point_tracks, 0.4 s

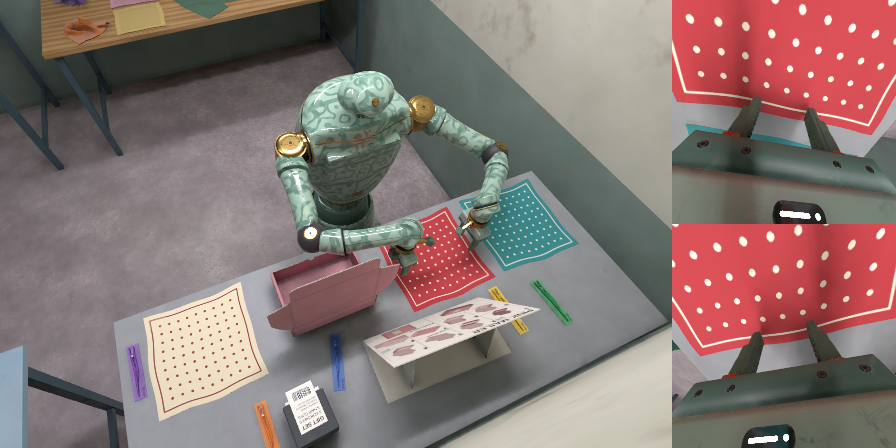R 215 138 1356, -1 55 84, 38 78 -50, 61. L 465 56 1414, -2 55 84, -37 -78 50, 61. Base. Camera 2039, 1 -55 -84
0: (403.0, 245.9, 1.255)
1: (392.3, 253.7, 1.376)
2: (403.2, 273.2, 1.336)
10: (475.7, 220.1, 1.314)
11: (459.1, 229.7, 1.434)
12: (471.1, 247.8, 1.394)
base: (0.000, 0.000, 0.000)

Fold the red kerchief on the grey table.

0: (402.5, 247.5, 1.264)
1: (392.0, 255.2, 1.385)
2: (402.8, 274.6, 1.344)
10: (474.8, 221.9, 1.322)
11: (458.4, 231.3, 1.443)
12: (470.3, 249.3, 1.402)
